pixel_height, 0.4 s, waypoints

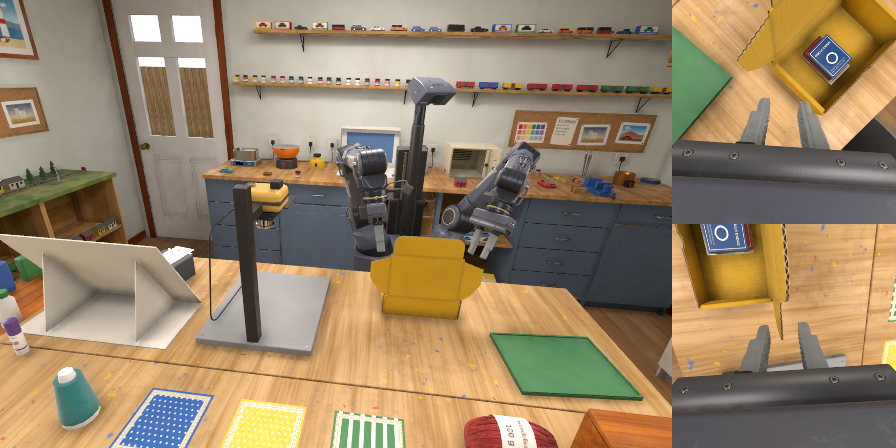R 132 409 829, 16 96 -22, -10 -21 -97, 30. L 423 446 873, -39 86 -32, -56 6 83, 30. Base. Camera 627, 1 39 92, 100 -3 0

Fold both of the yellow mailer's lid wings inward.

R380244218 L492251199489544504500 B500500500
